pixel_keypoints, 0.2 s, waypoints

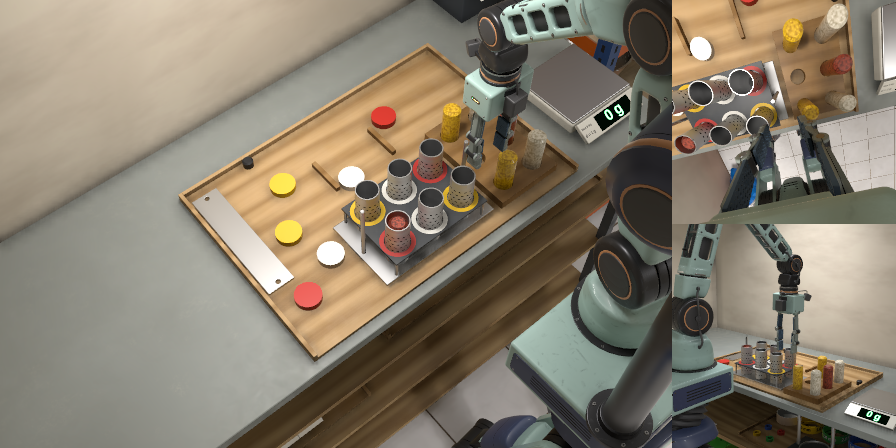R 264 -132 1422, 5 57 82, 79 -53 31, 49. Base. Camera 1286, -5 -56 -83

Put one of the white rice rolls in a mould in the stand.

R698281526674366526702338525 B500500500
